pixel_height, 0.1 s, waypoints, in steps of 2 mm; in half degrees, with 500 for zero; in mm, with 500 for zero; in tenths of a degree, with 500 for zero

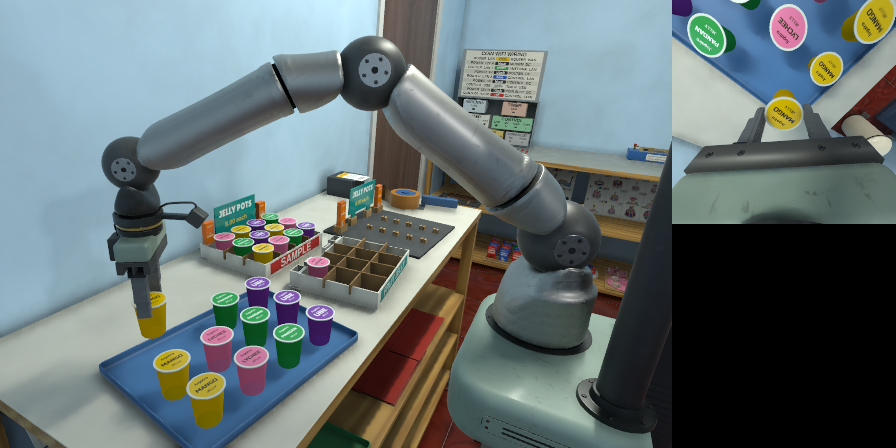R -286 373 611, 0 100 0, 14 0 -99, 53. Base. Camera 1262, 1 35 94, 100 -4 0

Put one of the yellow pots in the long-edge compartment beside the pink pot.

R190266460500501500487 B500499500
